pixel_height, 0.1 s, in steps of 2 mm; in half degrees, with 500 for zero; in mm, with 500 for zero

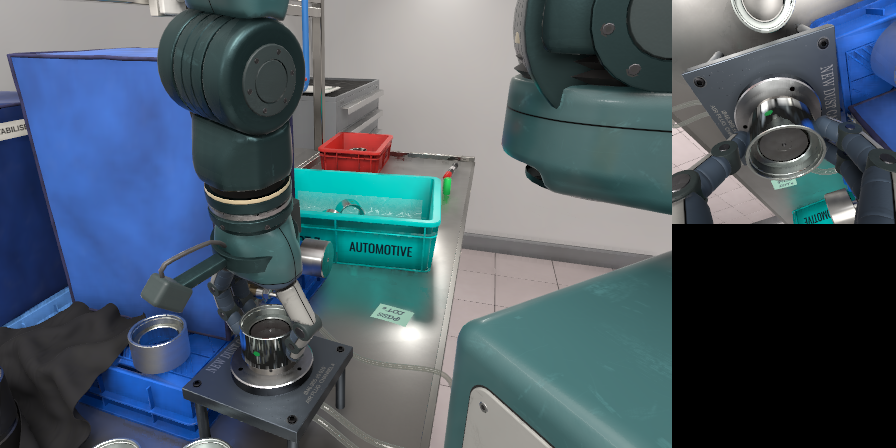R -60 244 331, 1 98 21, -79 -12 60, 45, tips 0 -31 122, 10 28 123, -10 29 123. Camera 1187, 0 39 92, 100 0 0

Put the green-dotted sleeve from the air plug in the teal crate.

R266314480500500500486t500530490i500479494m500476493
